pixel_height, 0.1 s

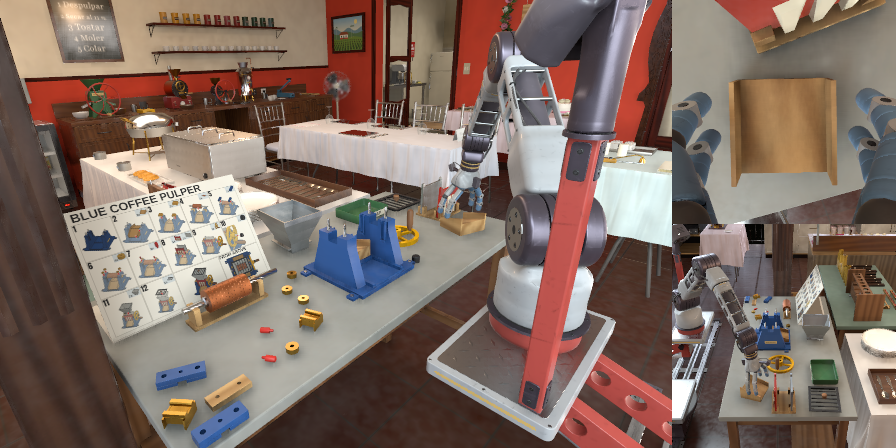R 414 484 1282, -7 98 16, 90 0 44, 120, tips 18 -68 147, 18 68 147, -18 68 147, -18 -68 147. Base. Camera 550, -1 38 92, 100 3 0

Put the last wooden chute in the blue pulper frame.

R458213046500500500499t500501500i500500500m500500500r500500500 B500500500
